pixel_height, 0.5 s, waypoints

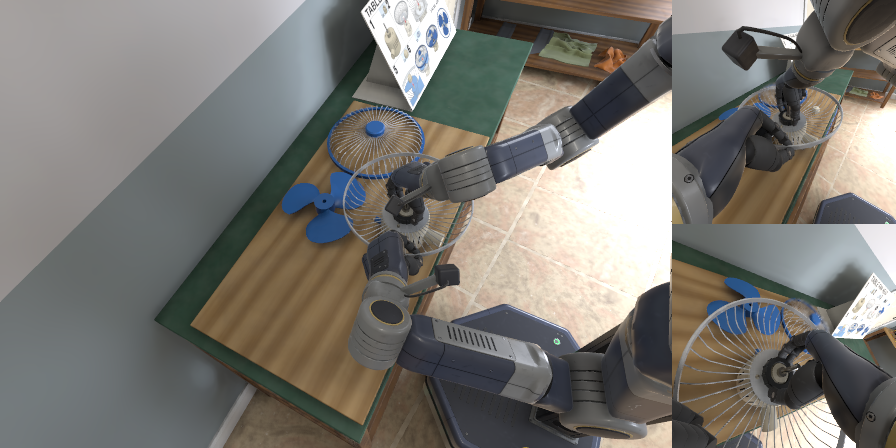R 80 636 450, 0 100 0, -45 0 89, 49, tips 16 15 124, 24 78 126, 6 78 125, -10 42 56, -22 42 51. L 81 608 324, 50 80 34, 36 17 -92, 0, tips 17 -40 124, 19 -52 125, 7 -45 63, -11 -43 56, -22 -41 51. Base. Camera 757, -8 83 55, 100 10 0

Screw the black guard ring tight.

R405208119500505499486t500509499i499494499m500495499r500500500l501500501 L414255149500499500500t504486495i501515494m500500500r500500500l500500500 B501500500
